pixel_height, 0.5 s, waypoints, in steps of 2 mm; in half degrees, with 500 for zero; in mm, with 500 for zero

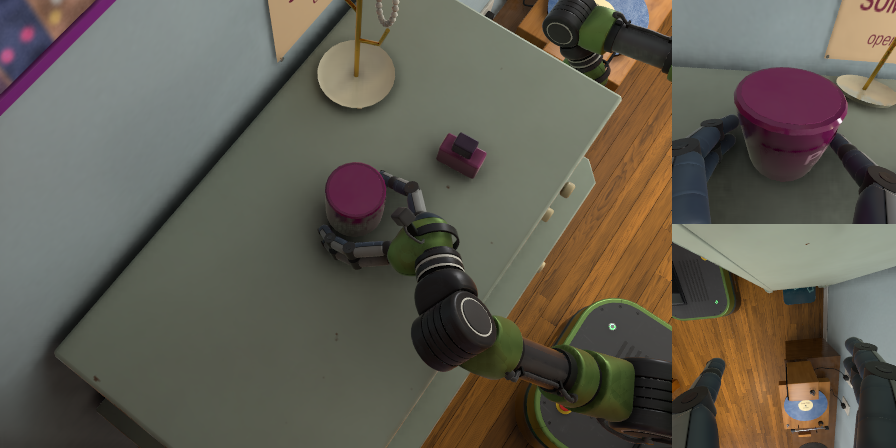R 469 1260 702, 0 100 0, -81 0 59, 126, tips 0 -75 146, 12 74 147, -12 74 147. L 28 889 331, -68 42 60, 66 0 75, 99, tips 0 58 145, 12 -56 147, -12 -61 146. Camera 2205, 0 94 33, 100 0 0

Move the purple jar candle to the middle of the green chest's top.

R565102472500500500500 L394234664500500500499t500501500i500499500m500504500
